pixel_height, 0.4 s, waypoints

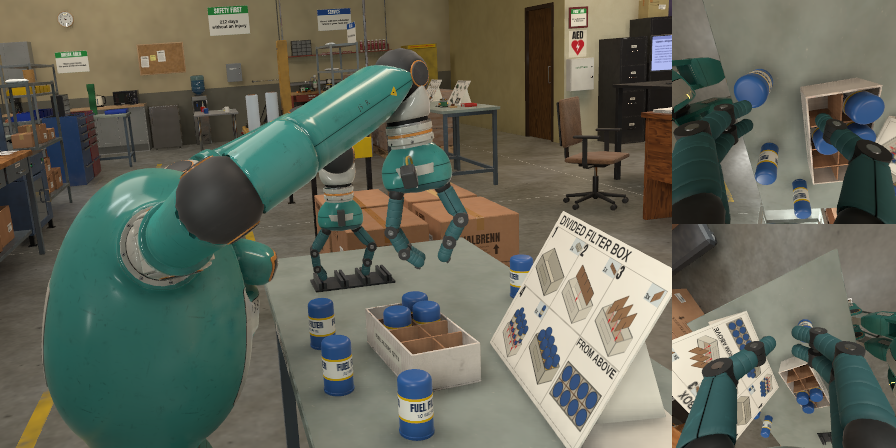R 109 256 892, 12 99 -4, -98 13 17, 17, tips 0 -18 145, 12 16 146, -12 16 146. L -12 413 1353, 0 100 0, 100 0 6, 70, tips 0 44 145, 12 -43 147, -12 -43 146. Base. Camera 576, -2 23 97, 100 7 0

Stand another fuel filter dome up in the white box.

R429252320500500500501t500500500i500500500 L318284133500486501501t500500500i500500500m500500500 B500500500
